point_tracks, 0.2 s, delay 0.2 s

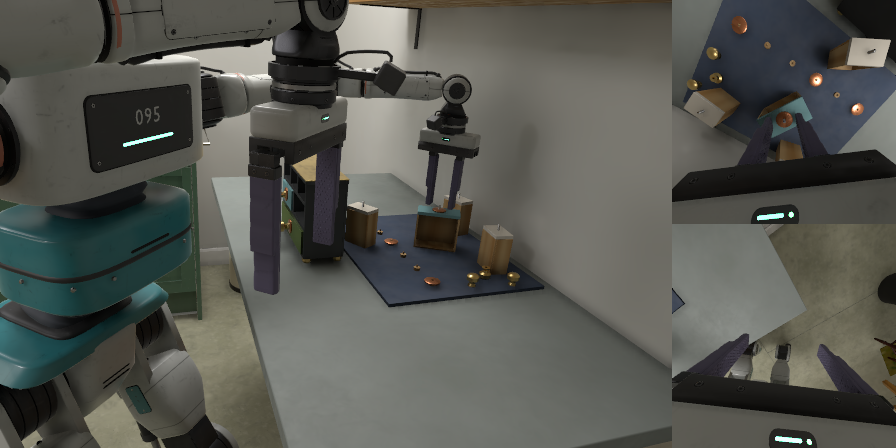R -42 33 567, -6 93 36, -38 31 -87, 128. L 247 -54 1220, -6 93 36, -86 -23 46, 43. Base. Camera 497, 6 -93 -36
0: (300.9, 145.7, 0.523)
1: (324.0, 231.3, 0.631)
2: (263.4, 281.0, 0.502)
10: (446.7, 150.5, 1.177)
11: (427.0, 197.5, 1.234)
12: (452.4, 203.2, 1.206)
base: (0.000, 0.000, 0.000)

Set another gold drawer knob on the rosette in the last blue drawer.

0: (300.7, 145.7, 0.523)
1: (323.9, 231.3, 0.631)
2: (263.2, 281.0, 0.502)
10: (461.4, 141.0, 1.104)
11: (440.7, 192.2, 1.156)
12: (466.3, 196.6, 1.137)
